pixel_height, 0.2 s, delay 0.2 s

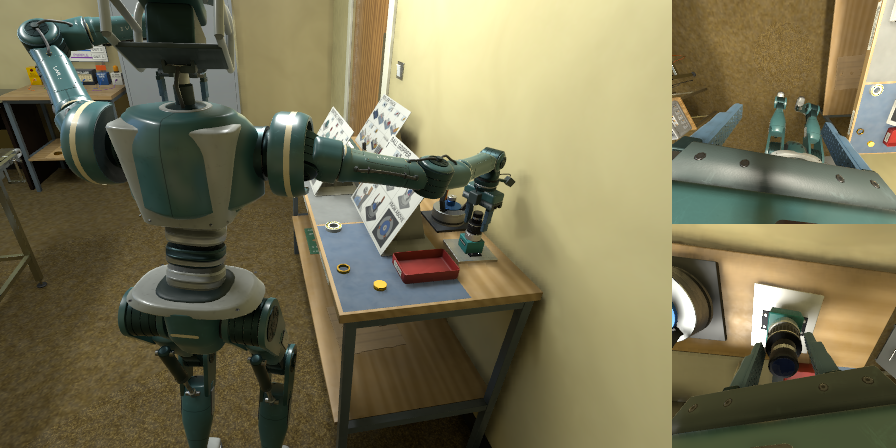R 456 575 1040, 0 100 0, 51 0 -86, 55. L -433 264 1156, 0 100 0, 100 0 -8, 110. Base. Camera 684, 2 50 87, 100 -3 0

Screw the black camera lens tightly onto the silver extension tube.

R475222109500501500489
